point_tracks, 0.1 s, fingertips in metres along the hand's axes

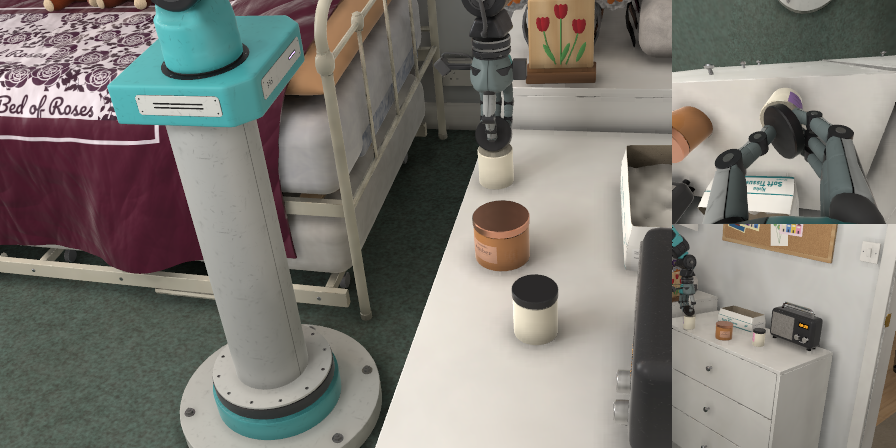R 256 -156 1451, 11 88 46, 32 -47 82, 15, tips 0 -16 123, 19 14 123, 0 13 124, -19 13 124. Camera 825, -14 -81 -56
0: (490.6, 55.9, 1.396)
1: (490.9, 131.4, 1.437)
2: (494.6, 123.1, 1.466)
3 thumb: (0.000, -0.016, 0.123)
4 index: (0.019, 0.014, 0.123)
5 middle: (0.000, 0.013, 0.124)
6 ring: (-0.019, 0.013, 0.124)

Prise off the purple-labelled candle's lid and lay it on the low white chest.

0: (490.5, 56.2, 1.396)
1: (491.7, 129.8, 1.444)
2: (493.8, 125.1, 1.460)
3 thumb: (0.000, -0.005, 0.119)
4 index: (0.019, 0.012, 0.122)
5 middle: (0.000, 0.011, 0.122)
6 ring: (-0.019, 0.010, 0.122)
